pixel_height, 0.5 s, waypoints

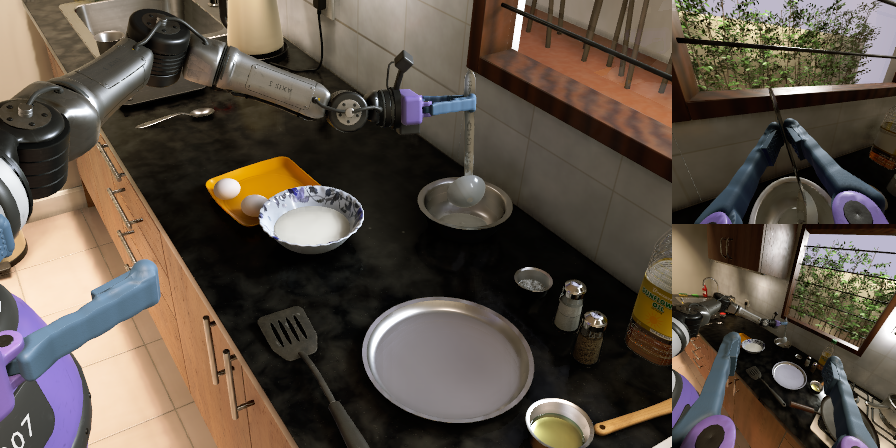R -172 276 342, 39 7 92, 92 2 -39, 100. L 219 538 1095, 99 0 14, 14 -28 -95, 2. Camera 781, 0 59 81, 100 1 0

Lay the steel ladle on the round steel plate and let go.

R064262504 L470105248515501502499
